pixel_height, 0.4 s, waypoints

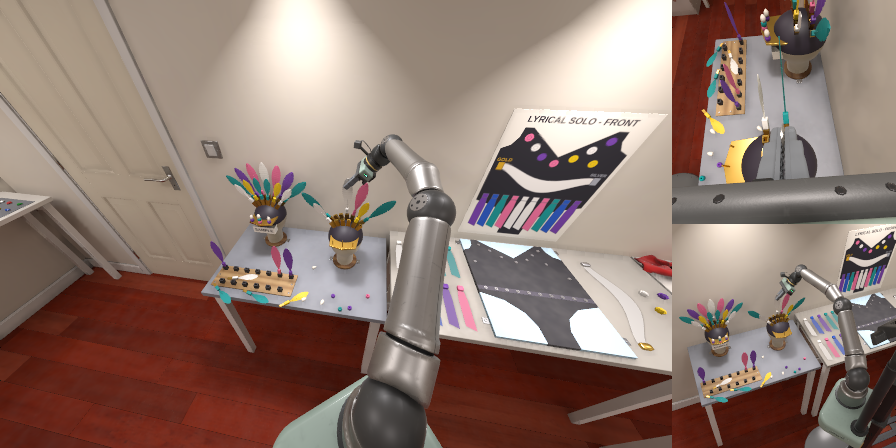R 45 455 783, -65 75 11, 17 -1 99, 2. Base. Head -27 40. Camera 875, 0 64 77, 100 0 0

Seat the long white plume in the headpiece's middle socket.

R346187407500500500498 B500500500
